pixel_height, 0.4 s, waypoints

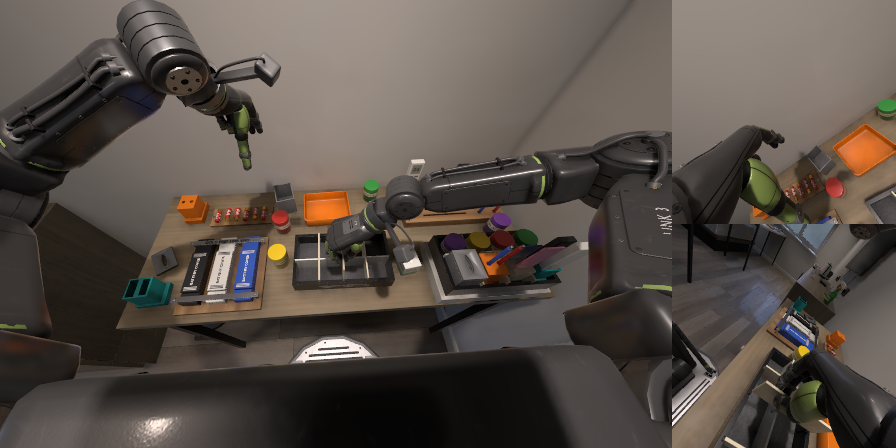R 18 505 241, -2 100 -3, -100 -2 -7, 0, tips 15 40 124, 23 54 125, 6 53 125, -10 42 56, -22 42 51. L -176 293 397, 0 100 0, 6 0 -100, 96, tips 15 12 123, 23 -106 124, 6 -106 125, -10 -40 67, -21 -39 59. Base. Head -3 56. Camera 619, 0 83 56, 100 0 0

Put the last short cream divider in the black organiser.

R342259104500500500500t503521491i498490496m499489494r499499501l500500500 L251144327500500500500t500500500i499500500m500500500r500500501l500500500 B500500500 E500497
